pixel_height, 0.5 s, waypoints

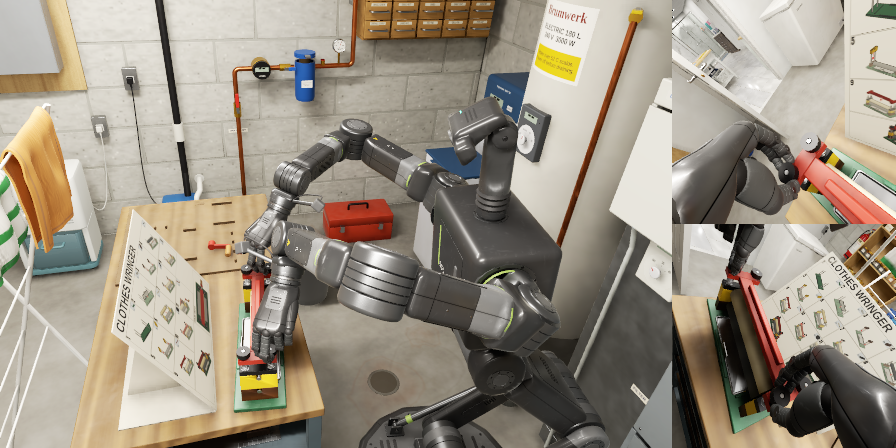R -143 730 947, 0 100 0, -64 0 -77, 19, tips 14 30 124, 23 64 125, 6 64 125, -10 40 59, -21 40 54. L -109 729 679, 0 100 0, 27 0 96, 19, tips 17 -29 124, 24 -63 125, 6 -63 125, -10 -40 59, -21 -40 54. Base. Camera 881, 2 54 84, 100 -3 0

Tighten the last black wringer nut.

R267265152501609499486t502516495i499493498m500491497r500501497l500501498 L269347152501609500486t498486495i498507498m500507497r500499498l500499498 B500500500
